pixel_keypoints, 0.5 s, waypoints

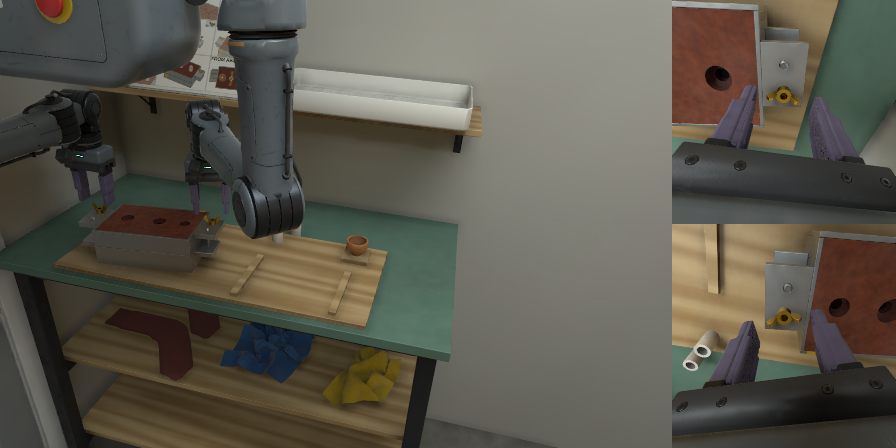R -283 -38 1119, -5 88 48, -99 2 -16, 54. L -552 -64 1135, -6 88 48, -97 -17 19, 54. Base. Camera 651, 5 -88 -47

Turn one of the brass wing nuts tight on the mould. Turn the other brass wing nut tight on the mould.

R372412509392485508360486509 L255396511 B500500500
